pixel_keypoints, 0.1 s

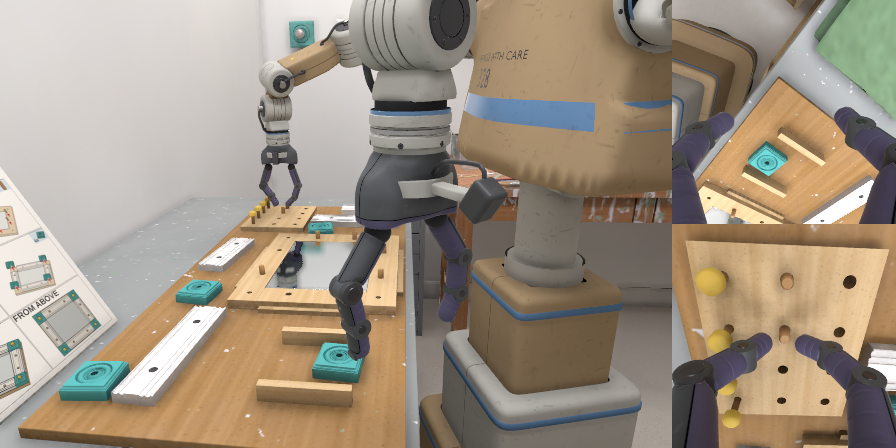R -140 -60 1231, 3 95 30, 99 1 -14, 17, tips 0 -17 146, 0 17 146. L 59 84 400, 3 95 31, -84 19 -51, 80, tips 0 48 146, 0 -48 146. Base. Camera 374, -3 -95 -30

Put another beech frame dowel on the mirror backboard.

R443403503441470502452471503t500500500i500500500 L571439500519674497612620503t500500500i500500500 B500500500
